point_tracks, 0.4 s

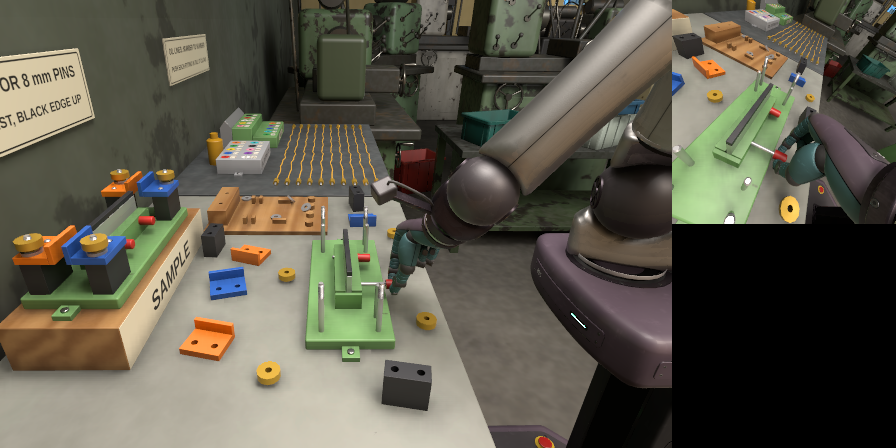R 91 89 650, -27 87 42, -1 -44 90, 3, tips 15 33 124, 16 57 126, 7 45 63, -10 42 56, -22 41 51. Base. Camera 408, 1 -90 -44
0: (420.7, 212.6, 0.599)
1: (394.3, 284.2, 0.639)
2: (392.2, 275.7, 0.660)
3: (0.015, 0.033, 0.124)
4: (0.016, 0.057, 0.126)
5: (0.007, 0.045, 0.063)
6: (-0.010, 0.042, 0.056)
7: (-0.022, 0.041, 0.051)
base: (0.000, 0.000, 0.000)

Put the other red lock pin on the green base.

0: (405.7, 212.3, 0.600)
1: (380.2, 283.1, 0.641)
2: (378.8, 276.0, 0.659)
3: (0.016, 0.044, 0.121)
4: (0.018, 0.046, 0.122)
5: (0.007, 0.044, 0.064)
6: (-0.010, 0.042, 0.057)
7: (-0.021, 0.041, 0.051)
